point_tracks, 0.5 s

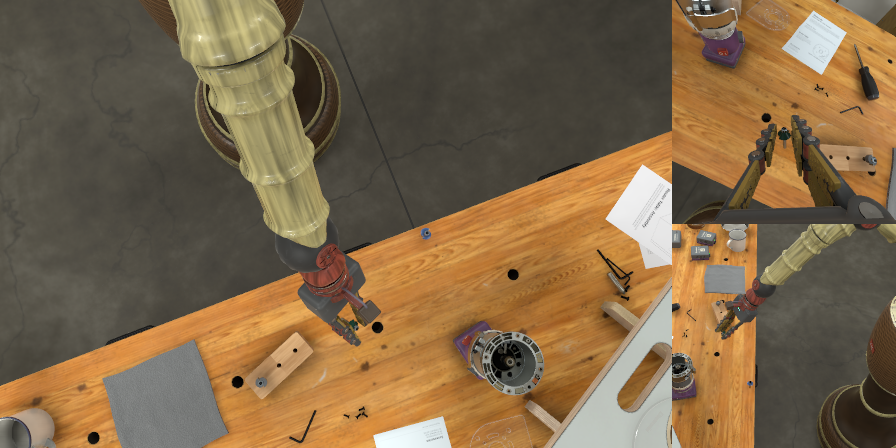R 32 177 831, 25 56 79, -65 70 -29, 23. Camera 940, 0 -13 -99
0: (336.5, 293.8, 0.736)
1: (361.4, 315.0, 0.837)
2: (345.5, 333.8, 0.825)

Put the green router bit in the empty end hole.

0: (321.9, 288.8, 0.744)
1: (351.1, 319.4, 0.834)
2: (337.2, 333.2, 0.824)
